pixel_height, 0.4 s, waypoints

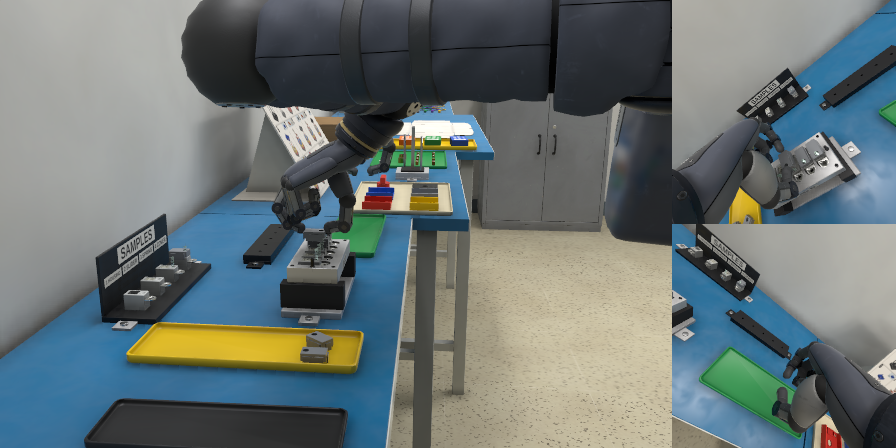R 43 221 1149, 0 100 0, -99 0 13, 6, tips 17 32 107, 18 62 108, 7 43 74, -10 40 66, -22 39 59. L -32 246 870, -1 100 2, 99 2 -14, 14, tips 18 -27 107, 18 -66 108, 7 -45 63, -10 -43 56, -22 -41 51. Base. Camera 331, 0 26 97, 100 1 0

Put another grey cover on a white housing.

R362176109500500500499t500500500i500500500m500500500r500500500l501500499 L313243074500500500486t500492497i502510496m500500501r500501500l501501501 B500500500
